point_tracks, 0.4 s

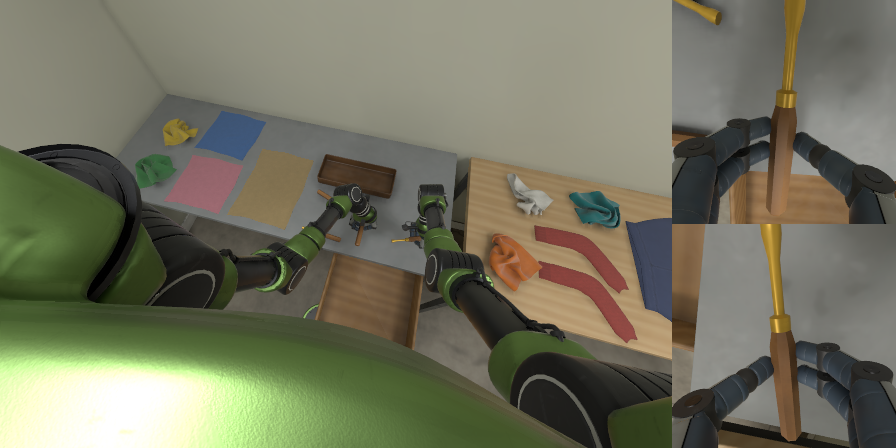R 326 59 1000, 0 41 91, -10 -91 41, 15, tips 0 -16 145, 12 16 146, -12 16 147. L 108 13 1020, 0 41 91, 96 25 -11, 15, tips 0 15 144, 12 -17 147, -12 -17 147. Base. Head 18 66. Camera 1817, 0 -41 -91
0: (424.8, 225.6, 0.890)
1: (416.1, 241.4, 0.992)
2: (414.0, 233.4, 1.007)
3: (0.000, -0.016, 0.145)
4: (0.012, 0.016, 0.146)
5: (-0.012, 0.016, 0.147)
10: (364.1, 213.2, 0.911)
11: (365.1, 227.2, 1.018)
12: (356.9, 225.1, 1.022)
13: (0.000, 0.015, 0.144)
14: (0.012, -0.017, 0.147)
15: (-0.012, -0.017, 0.147)
base: (0.000, 0.000, 0.000)
head: (0.310, 1.145)

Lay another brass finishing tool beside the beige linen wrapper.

0: (425.0, 225.4, 0.888)
1: (415.8, 239.6, 0.993)
2: (414.6, 235.0, 1.001)
3: (0.000, -0.002, 0.138)
4: (0.012, 0.004, 0.142)
5: (-0.012, 0.003, 0.142)
10: (364.2, 212.7, 0.909)
11: (363.4, 226.4, 1.017)
12: (358.6, 225.2, 1.019)
13: (0.000, 0.002, 0.138)
14: (0.012, -0.004, 0.142)
15: (-0.012, -0.004, 0.142)
